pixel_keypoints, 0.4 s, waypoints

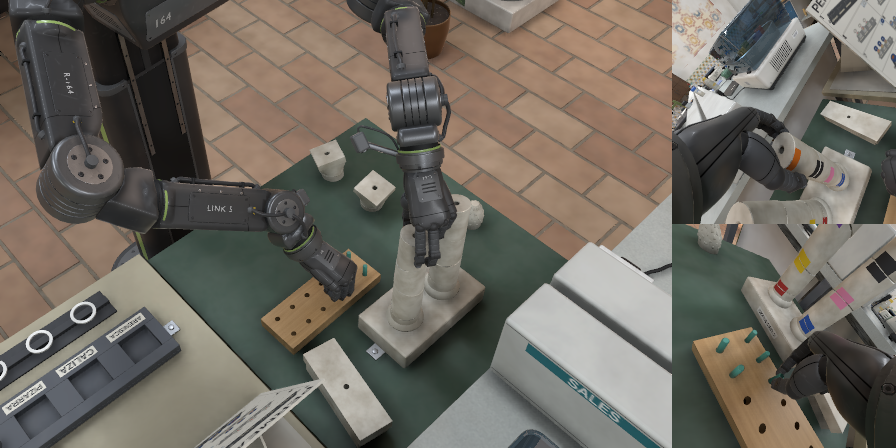R 2 111 1230, 0 64 77, 93 29 -24, 0, tips 12 31 105, 13 47 106, 6 37 60, -8 34 53, -18 33 48. L 115 26 1048, -2 64 77, -26 -74 61, 55, tips 13 -5 105, 20 -73 105, 5 -73 105, -8 -35 50, -18 -34 44. Base. Camera 1067, 0 -63 -77

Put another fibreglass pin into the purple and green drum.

R500530499494593500508599499t501509497i501490497m500500495r500500498l500501497 L588425485570481488589545484t500504500i500496500m500496500r500501505l501502504 B500500500
